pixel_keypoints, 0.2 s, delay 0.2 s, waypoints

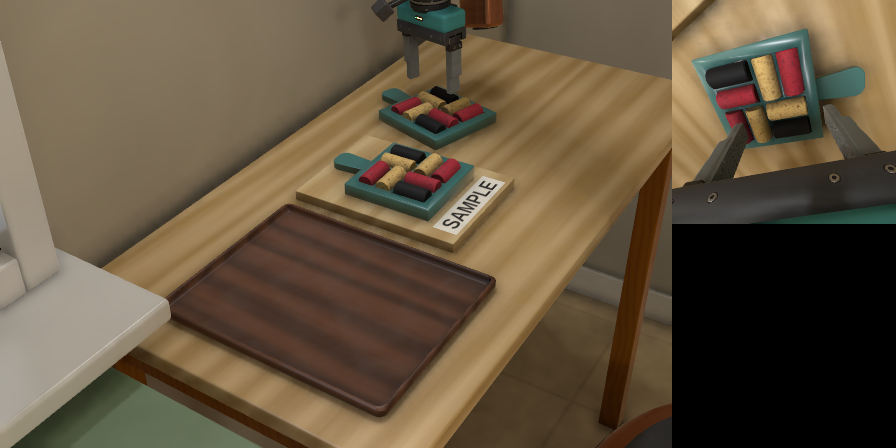R 157 -237 1498, 9 85 52, -61 -37 70, 84. Camera 729, -4 -82 -57

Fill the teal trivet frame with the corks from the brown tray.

R613122452640237452583201463
